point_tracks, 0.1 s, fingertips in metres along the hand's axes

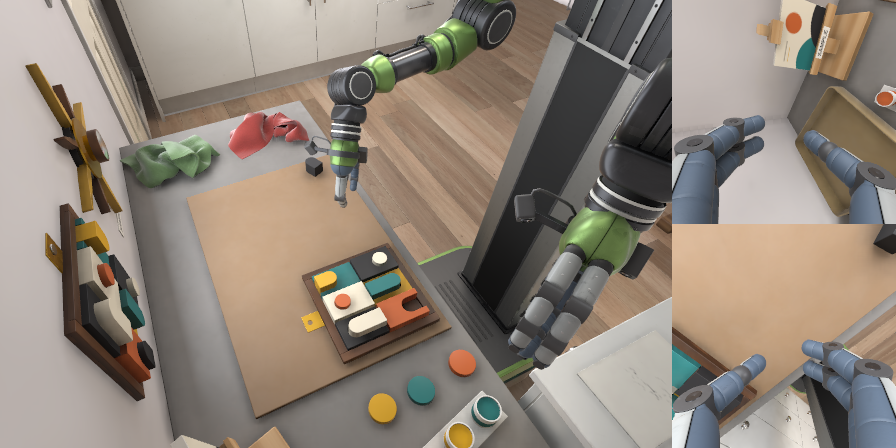R 22 -69 939, 4 64 77, 23 -76 62, 35, tips 0 -27 145, 12 26 146, -12 26 147. L 187 114 401, -56 83 -4, 34 27 90, 38, tips 0 28 145, 12 -27 147, -12 -27 147. Base. Camera 1542, -1 -65 -76
0: (343.6, 150.6, 0.847)
1: (342.2, 200.9, 0.922)
2: (347.4, 183.4, 0.956)
3 thumb: (0.000, -0.027, 0.145)
4 index: (0.012, 0.026, 0.146)
5 middle: (-0.012, 0.026, 0.147)
10: (597.9, 238.4, 0.406)
11: (528.8, 343.3, 0.427)
12: (533.9, 342.1, 0.375)
13 thumb: (0.000, 0.028, 0.145)
14 index: (0.012, -0.027, 0.147)
15 middle: (-0.012, -0.027, 0.147)
base: (0.000, 0.000, 0.000)

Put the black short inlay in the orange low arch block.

0: (327.3, 129.2, 0.896)
1: (324.5, 177.9, 0.973)
2: (334.6, 163.0, 1.004)
3 thumb: (0.000, -0.026, 0.145)
4 index: (0.012, 0.025, 0.146)
5 middle: (-0.012, 0.025, 0.146)
10: (598.0, 238.4, 0.406)
11: (529.0, 343.3, 0.427)
12: (534.0, 342.2, 0.375)
14 index: (0.012, -0.027, 0.146)
15 middle: (-0.012, -0.026, 0.147)
